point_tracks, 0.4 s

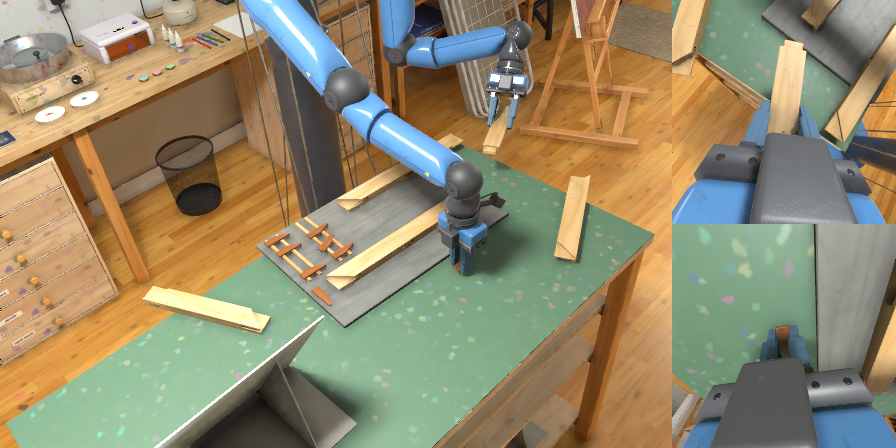R 270 82 1394, 11 74 66, -62 -47 63, 17. L 420 -258 1652, -18 98 4, -91 -18 36, 39. Base. Camera 1028, -11 -75 -65
0: (461.3, 219.6, 1.315)
1: (466.7, 265.6, 1.382)
2: (454.0, 257.0, 1.405)
10: (508.2, 75.4, 1.647)
11: (487.8, 120.7, 1.663)
12: (511.0, 123.5, 1.642)
base: (0.000, 0.000, 0.000)

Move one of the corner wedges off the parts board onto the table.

0: (461.2, 224.7, 1.325)
1: (465.1, 269.3, 1.395)
2: (455.8, 262.9, 1.412)
10: (508.3, 75.2, 1.648)
11: (489.8, 120.7, 1.662)
12: (509.1, 123.1, 1.644)
